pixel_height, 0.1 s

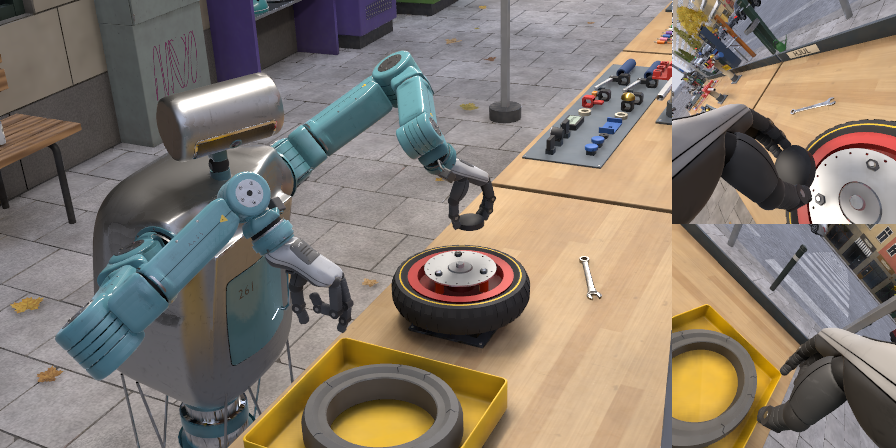R -78 748 1206, 0 100 0, 89 0 -46, 32, tips 16 15 124, 15 79 126, 6 44 74. L 203 817 1660, 0 100 1, -86 0 -52, 49, tips 15 -11 124, 21 -76 125, 4 -75 125. Base. Camera 1020, -3 44 90, 100 8 0

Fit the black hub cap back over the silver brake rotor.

R322319271500500500499t500500500m500500499 L462229195499510500485t501483498i499511498m500506499 B500500500
